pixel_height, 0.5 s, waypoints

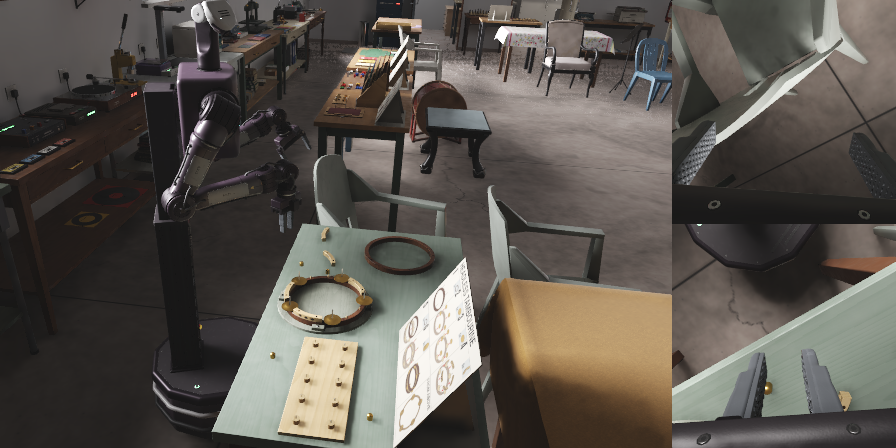R -142 865 1680, 0 100 0, 55 0 83, 28. L -131 779 2178, 42 88 23, -67 47 -58, 110. Base. Camera 973, 2 45 89, 100 -3 0

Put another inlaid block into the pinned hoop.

R286226108500500500500 L298154194500500500500 B509562489
